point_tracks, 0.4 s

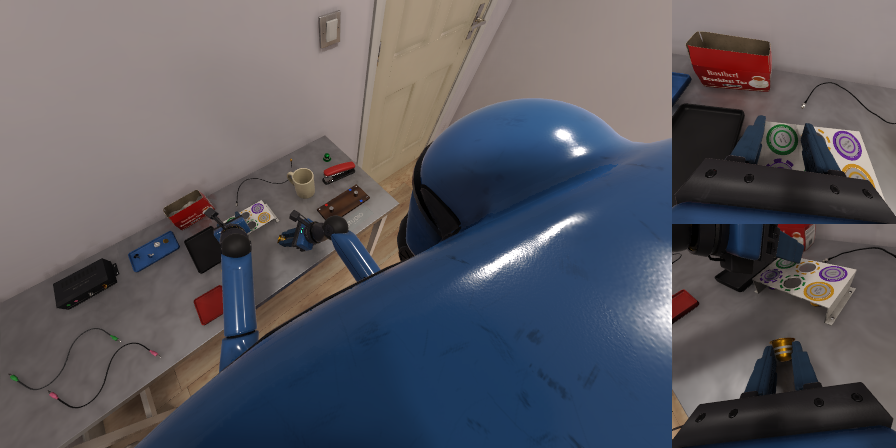R -178 53 787, -79 18 58, 15 -87 48, 25. L -371 -13 784, -46 -34 82, 83 -49 27, 51. Base. Camera 1538, 0 -48 -88
0: (309.1, 232.8, 0.717)
1: (282.7, 244.0, 0.776)
2: (285.9, 232.6, 0.797)
10: (231.9, 231.9, 0.686)
11: (238.5, 214.3, 0.793)
12: (219.1, 224.2, 0.774)
base: (0.000, 0.000, 0.000)

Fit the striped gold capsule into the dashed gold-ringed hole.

0: (307.3, 217.5, 0.687)
1: (278.3, 231.4, 0.737)
2: (281.1, 220.5, 0.760)
10: (227.1, 226.5, 0.626)
11: (241.1, 205.8, 0.732)
12: (223.5, 218.7, 0.731)
